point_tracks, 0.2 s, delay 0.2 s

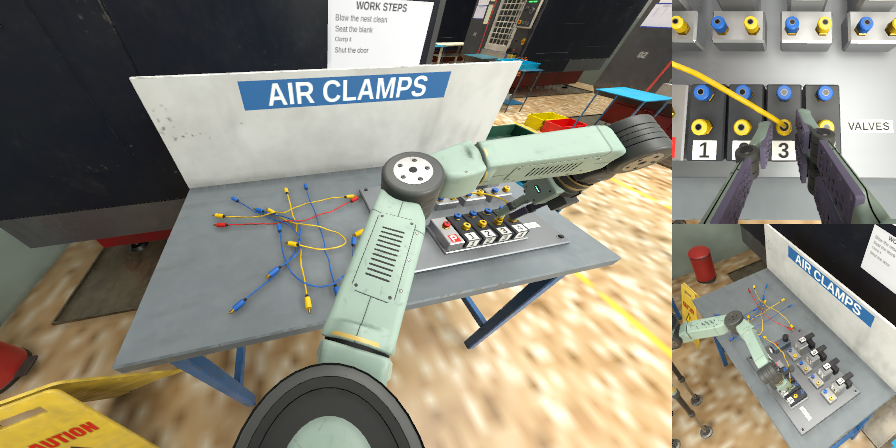R 456 -34 590, -9 38 92, 98 -15 15, 23. Base. Head -4 44. Camera 495, 0 -72 -69
0: (552.8, 185.5, 0.480)
1: (501.1, 211.0, 0.587)
2: (515.0, 208.8, 0.594)
base: (0.000, 0.000, 0.000)
head: (-0.069, 0.766)

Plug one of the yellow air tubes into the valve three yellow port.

0: (540.8, 164.8, 0.497)
1: (505.9, 205.1, 0.584)
2: (512.5, 204.1, 0.587)
